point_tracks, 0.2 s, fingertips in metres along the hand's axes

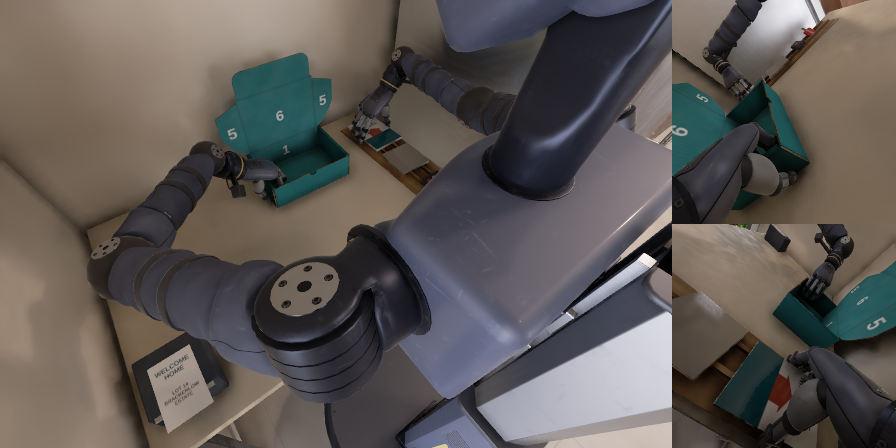R 122 -296 1052, 1 61 79, -80 48 -37, 96, tips 15 -14 122, 21 106 124, 4 103 126, -13 104 122, -27 96 107. L -173 -79 887, 4 53 85, -83 49 -27, 11, tips 17 -33 126, 21 -58 125, 4 -61 121, -16 -60 117, -27 -58 110. Base. Camera 1474, -2 -61 -79
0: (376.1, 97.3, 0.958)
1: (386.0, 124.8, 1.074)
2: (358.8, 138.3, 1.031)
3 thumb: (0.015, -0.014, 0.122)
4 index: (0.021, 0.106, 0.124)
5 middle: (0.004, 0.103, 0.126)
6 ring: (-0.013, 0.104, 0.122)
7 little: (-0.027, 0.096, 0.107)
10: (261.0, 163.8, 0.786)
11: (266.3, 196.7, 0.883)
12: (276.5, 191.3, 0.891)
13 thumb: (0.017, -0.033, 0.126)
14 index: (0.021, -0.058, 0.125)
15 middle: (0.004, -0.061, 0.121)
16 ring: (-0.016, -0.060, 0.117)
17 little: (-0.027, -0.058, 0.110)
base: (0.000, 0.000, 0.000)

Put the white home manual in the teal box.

0: (376.3, 92.4, 0.946)
1: (385.3, 121.3, 1.060)
2: (359.5, 133.9, 1.020)
3 thumb: (0.016, 0.006, 0.127)
4 index: (0.021, 0.097, 0.127)
5 middle: (0.004, 0.099, 0.126)
6 ring: (-0.013, 0.100, 0.122)
7 little: (-0.028, 0.099, 0.105)
10: (260.9, 163.7, 0.786)
11: (266.4, 196.6, 0.883)
12: (276.3, 191.3, 0.891)
13 thumb: (0.017, -0.034, 0.125)
14 index: (0.021, -0.057, 0.125)
16 ring: (-0.016, -0.061, 0.117)
17 little: (-0.027, -0.058, 0.109)
